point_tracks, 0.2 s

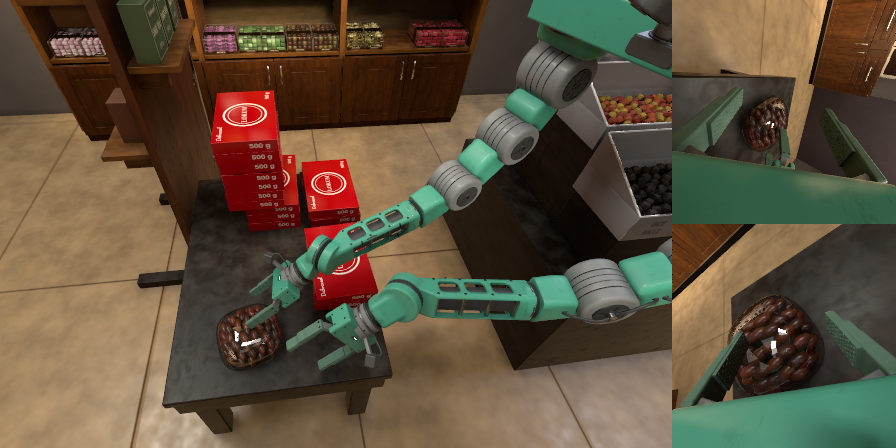R -213 215 962, -78 58 25, -11 -52 85, 104. L -59 282 799, -81 55 20, -55 -58 -61, 104. Base. Camera 940, 3 -67 -74
0: (287.2, 280.9, 0.931)
1: (250.9, 323.6, 0.909)
2: (254.7, 289.8, 1.014)
10: (353.2, 325.8, 0.775)
11: (290.0, 342.4, 0.762)
12: (324.0, 363.4, 0.837)
base: (0.000, 0.000, 0.000)

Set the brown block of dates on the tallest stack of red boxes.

0: (304.3, 284.8, 0.942)
1: (270.5, 328.1, 0.924)
2: (271.8, 293.3, 1.028)
10: (354.5, 325.9, 0.776)
11: (291.4, 342.5, 0.763)
12: (325.3, 363.5, 0.838)
